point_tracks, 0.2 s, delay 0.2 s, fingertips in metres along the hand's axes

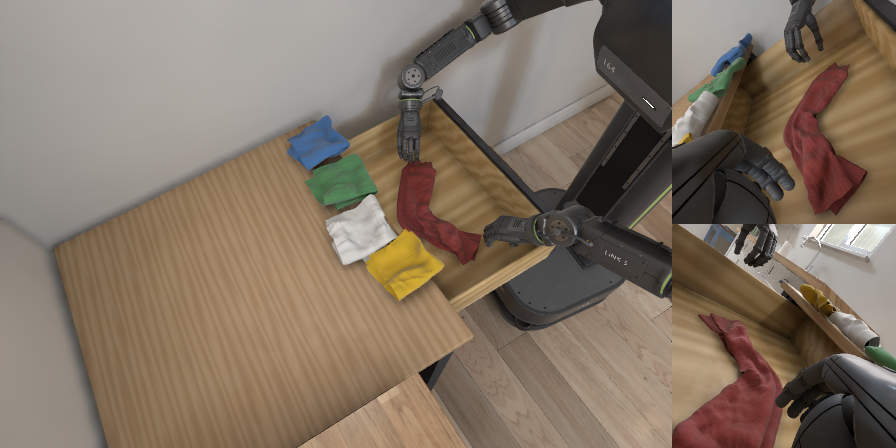R 223 -202 1301, 13 73 67, -16 69 -71, 45, tips 12 10 105, 18 68 105, 3 68 105, -10 69 102, -24 70 92. L 392 36 1073, 9 48 87, 84 44 -32, 30, tips 12 -18 105, 18 -61 106, 3 -61 105, -11 -61 102, -23 -62 92. Base. Camera 1802, -9 -48 -87
0: (413.3, 113.9, 1.220)
1: (414.3, 145.0, 1.324)
2: (413.4, 158.3, 1.277)
3 thumb: (0.012, 0.010, 0.105)
4 index: (0.018, 0.068, 0.105)
5 middle: (0.003, 0.068, 0.105)
6 ring: (-0.010, 0.069, 0.102)
7 little: (-0.024, 0.070, 0.092)
10: (516.0, 212.7, 0.968)
11: (513.1, 243.2, 1.065)
12: (492.5, 233.6, 1.081)
13 thumb: (0.012, -0.018, 0.105)
14 index: (0.018, -0.061, 0.106)
15 middle: (0.003, -0.061, 0.105)
16 ring: (-0.011, -0.061, 0.102)
17 little: (-0.023, -0.062, 0.092)
base: (0.000, 0.000, 0.000)

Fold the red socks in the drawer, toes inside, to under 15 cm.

0: (414.1, 126.7, 1.228)
1: (418.7, 148.8, 1.341)
2: (420.7, 165.4, 1.303)
5 middle: (0.003, 0.069, 0.105)
7 little: (-0.023, 0.071, 0.092)
10: (521.8, 215.4, 0.958)
11: (518.3, 246.3, 1.054)
12: (497.6, 236.0, 1.071)
13 thumb: (0.013, -0.018, 0.104)
15 middle: (0.004, -0.061, 0.105)
